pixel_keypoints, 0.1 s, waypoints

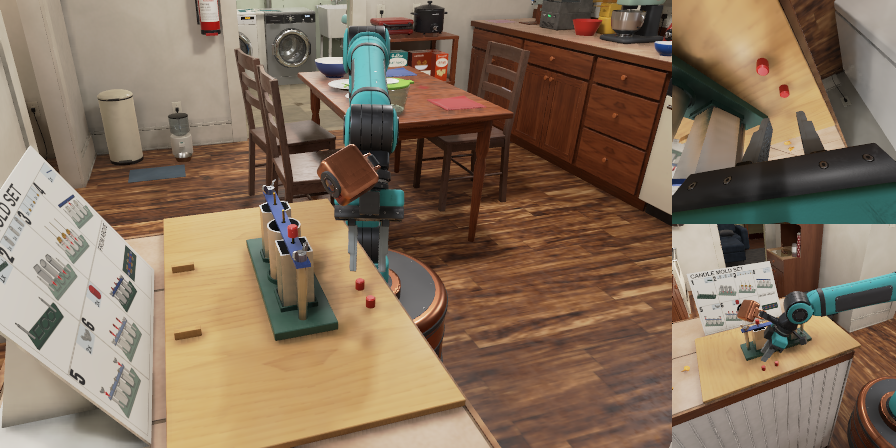R 51 66 870, -3 99 -10, 100 2 -4, 35. Base. Camera 537, -1 -89 -45

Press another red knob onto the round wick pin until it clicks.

R534475517518582518551583519 B501500500
